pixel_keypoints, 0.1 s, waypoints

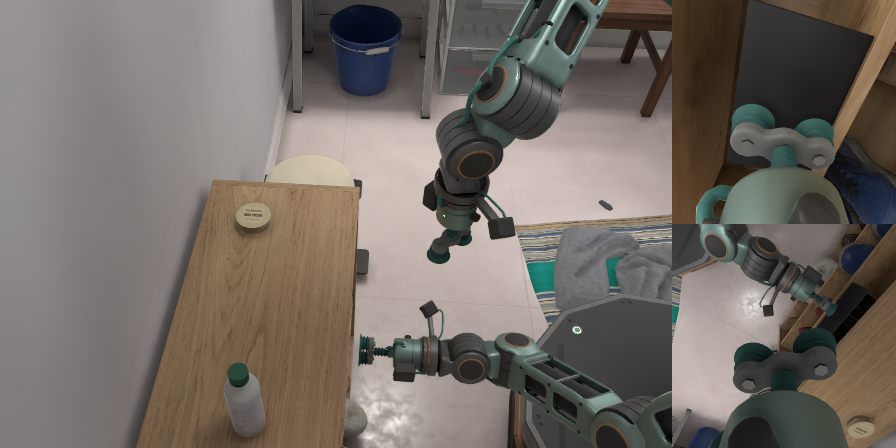R 162 31 922, 1 67 74, -73 51 -45, 40. L 41 221 1131, -100 -6 5, -1 66 75, 40. Camera 1419, 0 -66 -75

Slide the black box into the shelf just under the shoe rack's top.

R623442499625514500598547500 L614696490545701490547675489
